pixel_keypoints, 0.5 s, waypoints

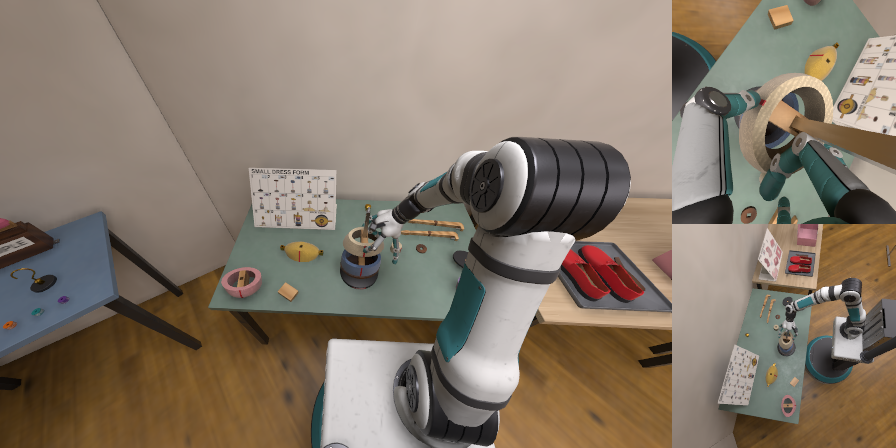R 124 54 816, -50 51 70, 32 -64 70, 138, tips 0 -56 146, -20 7 93, 31 49 154, -69 95 129, -112 -36 129. Base. Camera 897, 0 -66 -76

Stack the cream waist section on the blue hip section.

R551517575526560579534521558t500508499i503499503m495488500r500500500l500500501
